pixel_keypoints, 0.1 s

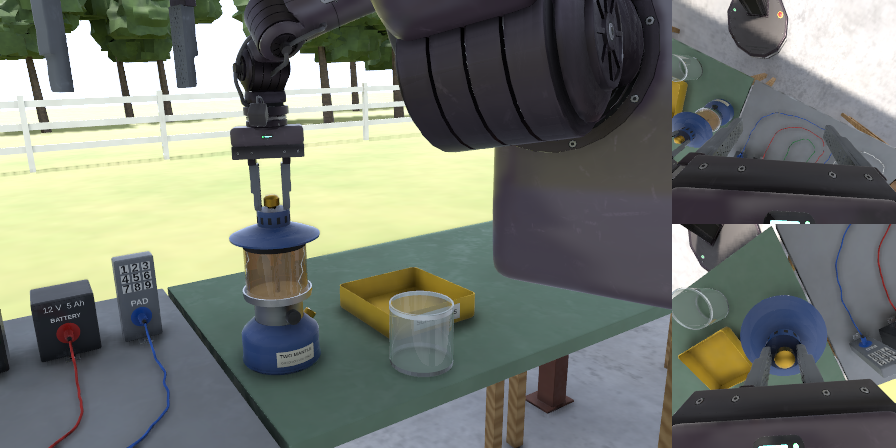R -103 -36 876, 4 97 25, -100 6 -7, 34. L -184 -132 483, 4 97 25, -63 22 -75, 110. Base. Camera 452, -4 -97 -25

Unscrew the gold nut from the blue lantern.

R432358503453471492420470514 L275100502220280502354277501 B500500500
